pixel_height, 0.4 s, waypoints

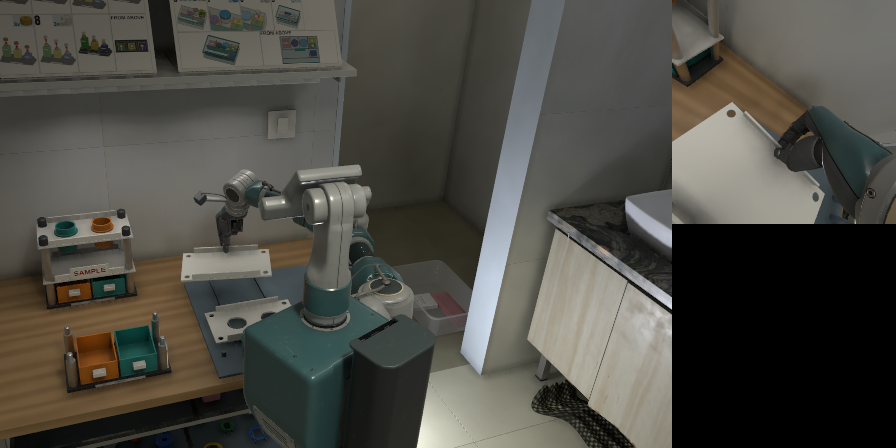R -230 944 1594, 3 99 -17, -39 16 91, 0, tips 16 40 124, 17 54 125, 5 51 124, -10 43 56, -22 42 50. Base. Camera 1092, 4 47 88, 100 -7 0

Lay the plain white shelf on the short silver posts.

R199255153498497501501t504537479i502482492m499485491r500500500l501500500 B500500500
